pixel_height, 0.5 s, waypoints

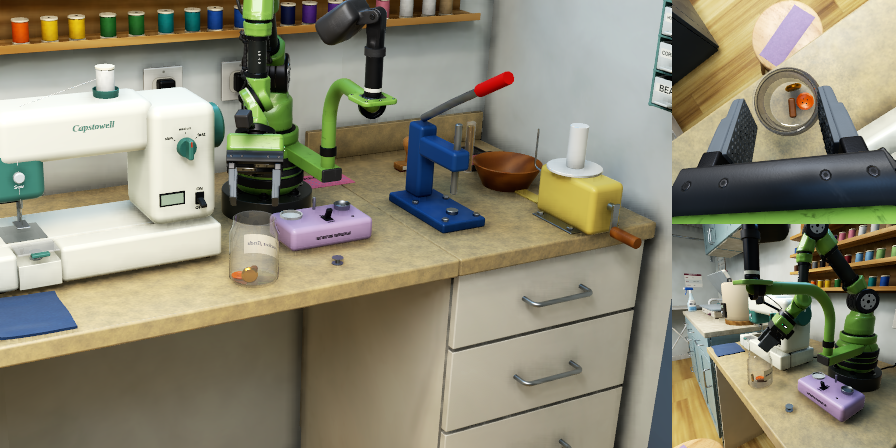R -111 637 1755, 4 74 -67, -100 0 -5, 58. Camera 781, 1 36 93, 100 -4 0

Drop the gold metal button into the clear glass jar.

R256156213500500501536
